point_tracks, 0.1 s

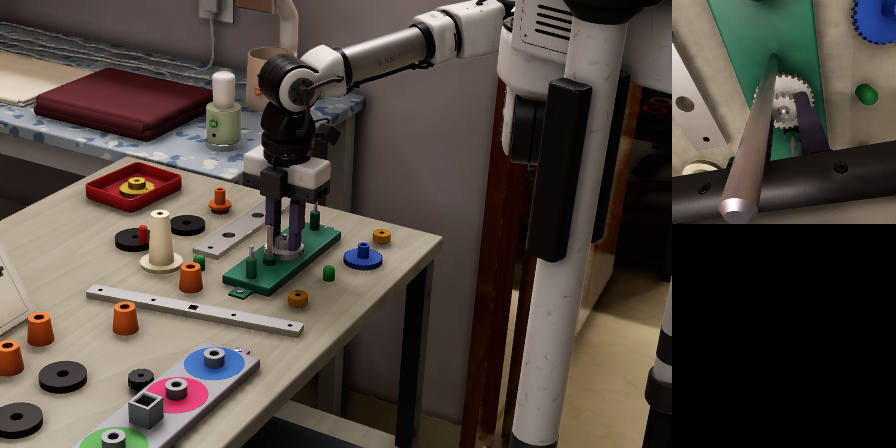R -71 20 1547, -5 90 43, 89 24 -40, 22. Base. Camera 716, 4 -90 -43
0: (286.1, 156.5, 1.496)
1: (270.3, 233.5, 1.555)
2: (296.7, 240.8, 1.539)
base: (0.000, 0.000, 0.000)

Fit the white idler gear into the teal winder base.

0: (286.2, 156.6, 1.496)
1: (265.9, 232.4, 1.558)
2: (301.2, 242.2, 1.536)
